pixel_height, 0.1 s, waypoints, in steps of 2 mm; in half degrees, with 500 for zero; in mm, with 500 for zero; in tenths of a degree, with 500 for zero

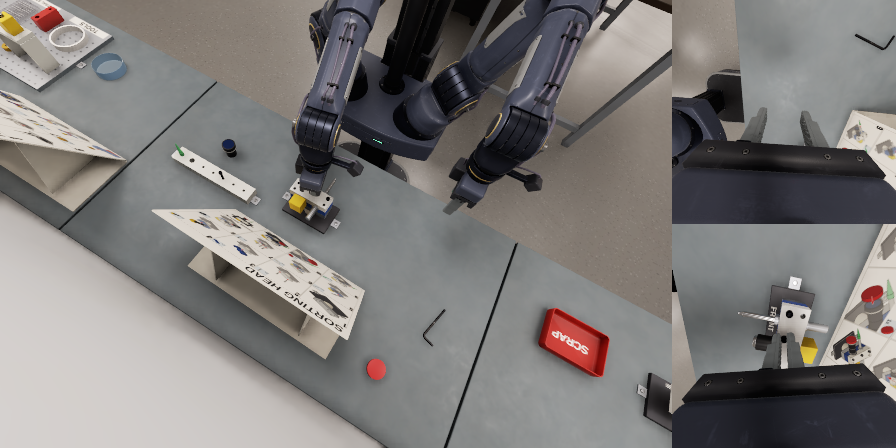R 8 681 380, 1 100 0, -25 0 -97, 8. L 319 592 318, 0 100 0, -50 0 -86, 48. Base. Camera 1648, 8 92 39, 100 -9 0

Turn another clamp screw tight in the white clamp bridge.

R314188484501611500492 L453199528500501499500 B500500500
